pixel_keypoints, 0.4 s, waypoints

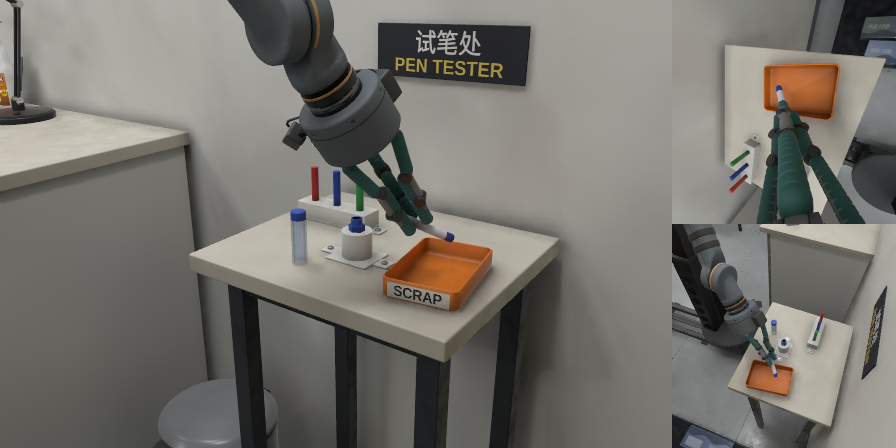R 98 -9 801, 49 65 58, 27 51 -81, 14. Camera 362, -2 -94 -35

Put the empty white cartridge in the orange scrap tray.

R546418495582516489598523497
